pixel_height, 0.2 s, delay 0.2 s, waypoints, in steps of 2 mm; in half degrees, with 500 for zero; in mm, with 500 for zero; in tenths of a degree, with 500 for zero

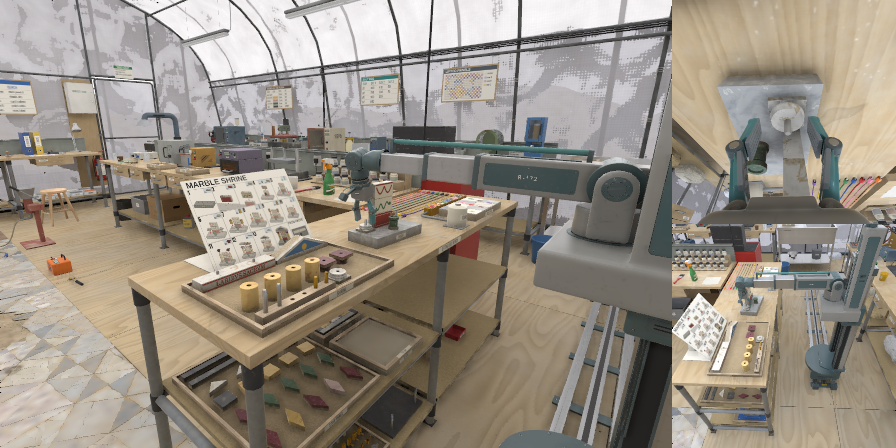R 107 345 1301, 14 98 14, -71 0 71, 60. Base. Camera 1294, 0 27 96, 100 0 0

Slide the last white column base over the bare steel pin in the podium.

R362216484498484501500 B500499500
